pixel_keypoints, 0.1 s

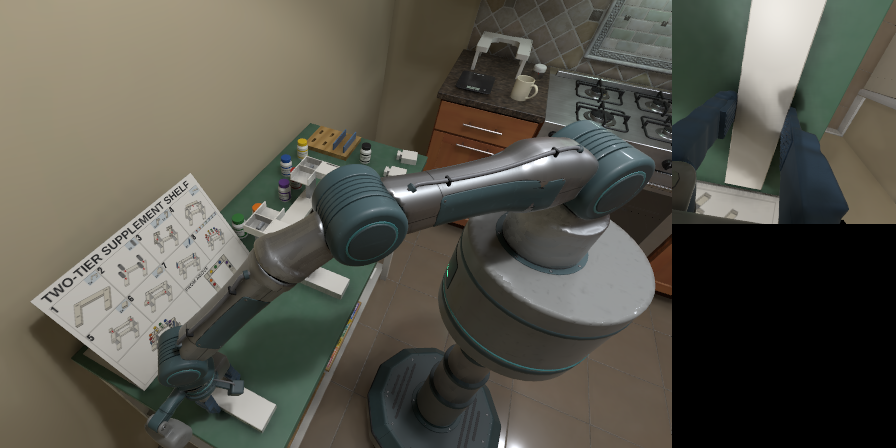R -261 387 762, -4 69 72, -42 65 -64, 55. Base. Camera 844, 4 -69 -72

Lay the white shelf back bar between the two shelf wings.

R363727482386737480366781488 B500500500
